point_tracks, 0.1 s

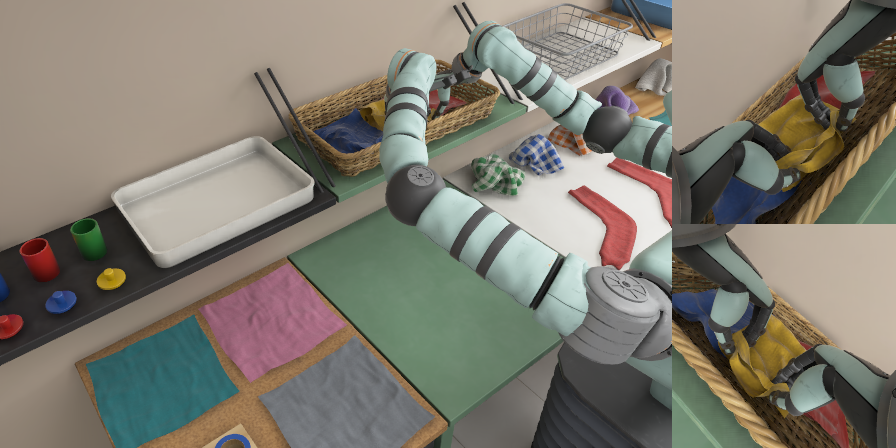R 207 -235 1272, -10 85 52, -68 -44 58, 4, tips 12 31 104, 19 47 105, 3 49 105. L 139 -206 1242, 20 70 68, 44 56 -70, 5, tips 13 -29 104, 19 -46 105, 3 -47 105. Base. Camera 1028, -4 -76 -65
0: (441.6, 59.3, 1.210)
1: (435.0, 116.2, 1.265)
2: (426.4, 112.5, 1.279)
3: (0.012, 0.031, 0.104)
4: (0.019, 0.047, 0.105)
5: (0.003, 0.049, 0.105)
10: (393.4, 76.0, 1.160)
11: (404.0, 128.2, 1.233)
12: (397.9, 123.0, 1.251)
13: (0.013, -0.029, 0.104)
14: (0.019, -0.046, 0.105)
15: (0.003, -0.047, 0.105)
base: (0.000, 0.000, 0.000)

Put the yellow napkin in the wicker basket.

0: (443.1, 59.4, 1.207)
1: (440.7, 118.1, 1.256)
2: (423.5, 110.8, 1.284)
3: (0.013, 0.020, 0.104)
4: (0.018, 0.059, 0.105)
5: (0.003, 0.058, 0.105)
10: (394.2, 76.5, 1.157)
11: (407.4, 131.0, 1.223)
12: (395.8, 121.1, 1.256)
13: (0.012, -0.020, 0.105)
14: (0.019, -0.059, 0.106)
15: (0.003, -0.059, 0.105)
